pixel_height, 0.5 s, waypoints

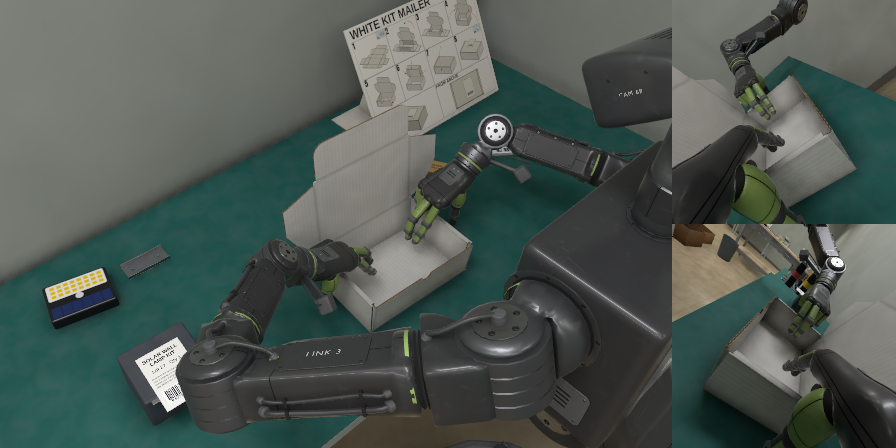R 199 938 909, -19 98 -11, -78 -21 -59, 96, tips 15 -12 123, 24 104 125, 6 107 126, -10 41 63, -21 39 60. L 22 938 755, 16 97 17, -74 23 -63, 96, tips 15 12 123, 23 -106 124, 6 -107 125, -10 -41 63, -22 -39 59. Base. Camera 989, 0 71 70, 100 0 0

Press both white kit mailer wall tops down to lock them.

R434227051498500496500t500501501i499501500m500500500r500498505l500500500 L344288051494500500500t500500500i500501500m500500500r500501505l500500500 B500500500
